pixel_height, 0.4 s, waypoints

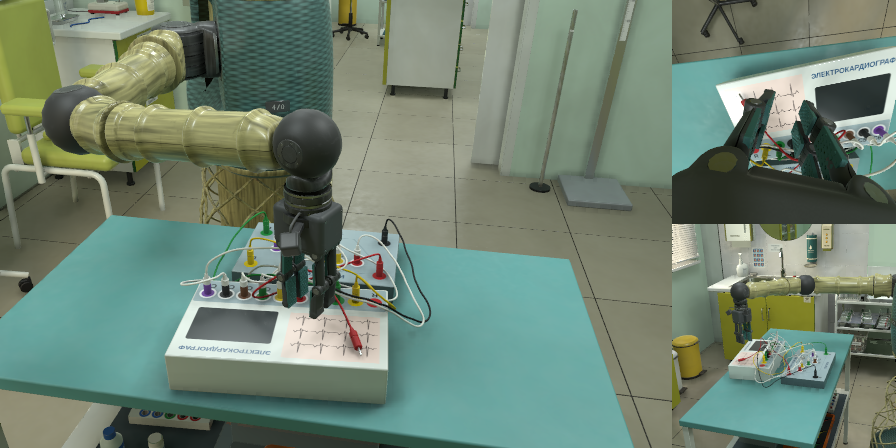R -31 499 699, 0 100 0, -84 0 54, 34. Camera 664, 1 48 88, 100 -2 0

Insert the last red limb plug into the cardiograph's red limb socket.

R318290171499413500500
